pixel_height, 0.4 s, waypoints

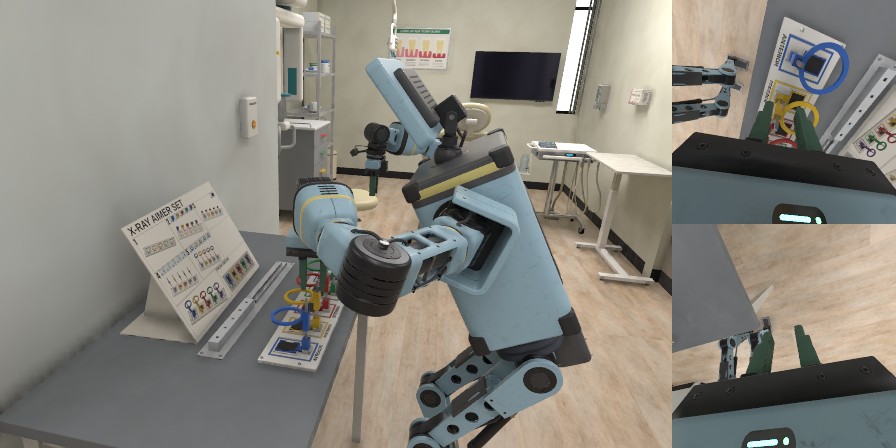R 147 433 1586, 0 100 0, 28 0 96, 30. L -38 462 901, 0 100 0, -99 0 11, 30. Base. Camera 605, 1 33 94, 100 -3 0

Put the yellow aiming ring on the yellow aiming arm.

R372190172 L294281172499472501500 B500500500
